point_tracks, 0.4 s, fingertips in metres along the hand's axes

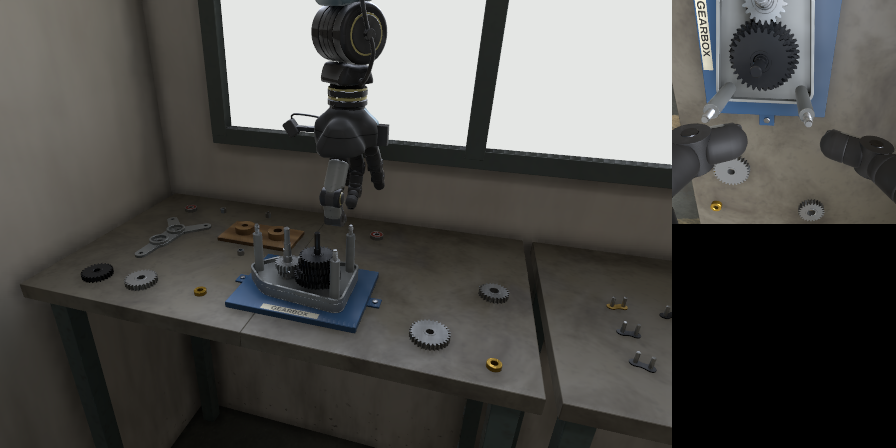R 16 -19 756, -1 90 43, 30 -41 86, 52, tips 0 -39 161, 30 124 157, 0 37 163, -30 124 157. Camera 463, 1 -90 -43
0: (345.7, 141.1, 0.705)
1: (338.1, 220.1, 0.725)
2: (350.1, 203.5, 0.788)
3 thumb: (0.000, -0.039, 0.161)
4 index: (0.030, 0.124, 0.157)
5 middle: (0.000, 0.037, 0.163)
6 ring: (-0.030, 0.124, 0.157)

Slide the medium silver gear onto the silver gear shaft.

0: (404.5, 164.1, 0.716)
1: (395.6, 241.3, 0.737)
2: (403.1, 223.0, 0.799)
3 thumb: (0.000, -0.038, 0.160)
4 index: (0.030, 0.125, 0.157)
5 middle: (0.000, 0.036, 0.163)
